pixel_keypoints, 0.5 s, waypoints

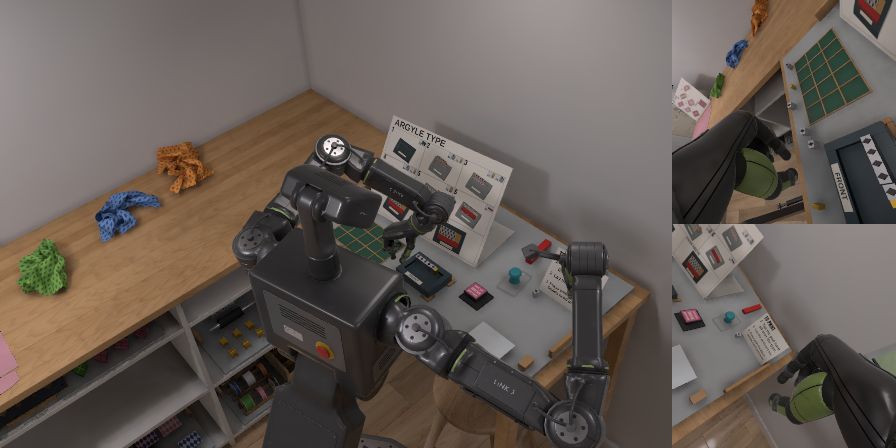R 498 135 1436, 11 73 67, 38 -66 65, 6, tips 15 32 125, 15 62 126, 6 44 74, -10 40 66, -21 39 59. L 166 88 1834, -5 86 51, 81 34 -49, 3, tips 15 -33 124, 16 -60 126, 7 -44 74, -10 -40 66, -21 -39 60. Base. Camera 1438, -11 -73 -67

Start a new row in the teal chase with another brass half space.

R741534500733599501734588498t500500500i500500500m500500500r500500500l500500500 L557487507558546507549540509t500506500i499495500m500500500r500500499l500500500 B500500500
